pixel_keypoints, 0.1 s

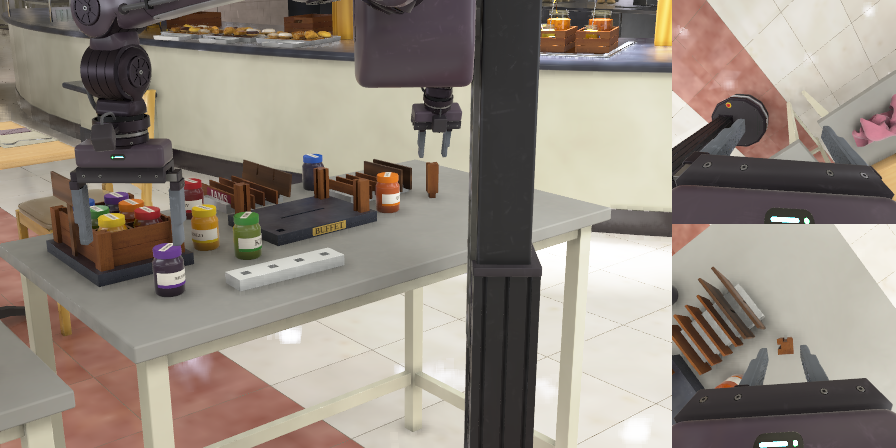R 233 -175 2152, -3 81 58, 99 -4 10, 46. L -261 13 1142, 2 96 29, -99 -1 10, 110. Base. Camera 586, -2 -96 -29

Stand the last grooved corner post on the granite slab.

R597319514583391503606390503 L288377500 B500500500
